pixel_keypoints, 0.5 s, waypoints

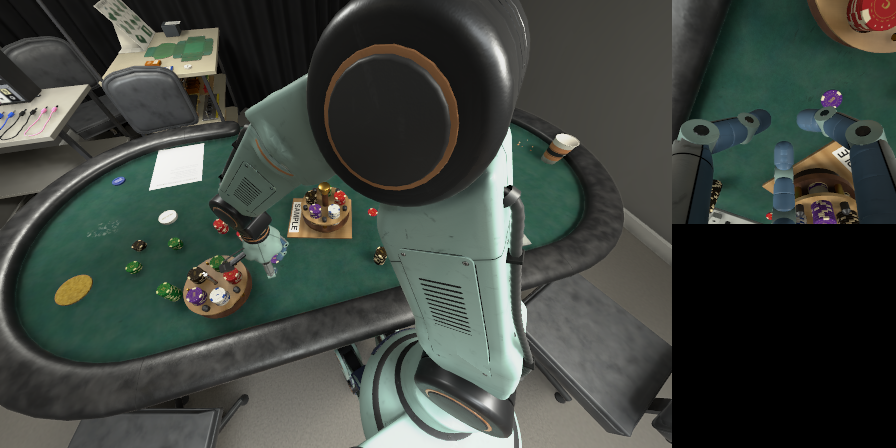R -173 104 609, 0 57 82, -29 -79 54, 27, tips 0 -21 146, 19 11 146, -19 11 146. Base. Camera 1477, 0 -56 -83

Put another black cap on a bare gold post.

R502484621508529605497511599t500501501i500500500m499500500 B500500500
